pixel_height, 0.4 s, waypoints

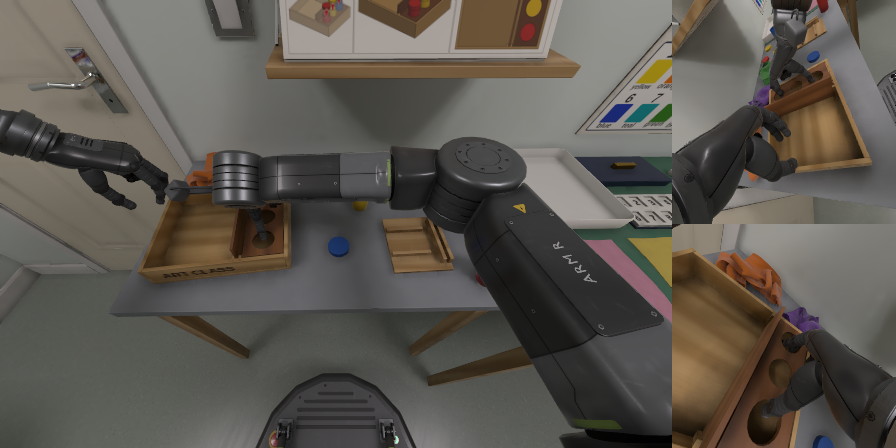R -163 414 349, -1 100 0, -12 0 99, 96, tips 16 -10 123, 24 103 125, 6 103 125, -10 40 66, -22 39 59. L -371 328 316, 0 100 0, -91 0 -42, 35, tips 15 -22 124, 24 -71 125, 6 -72 125, -10 -40 66, -22 -39 59. Base. Head 0 42. Camera 470, 0 79 62, 100 0 0

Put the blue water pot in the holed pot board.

R263211068t500500500i500500501m500500500r500500500l500500500 L143199141500500500501t500501500r500500500l500500500 B500500500
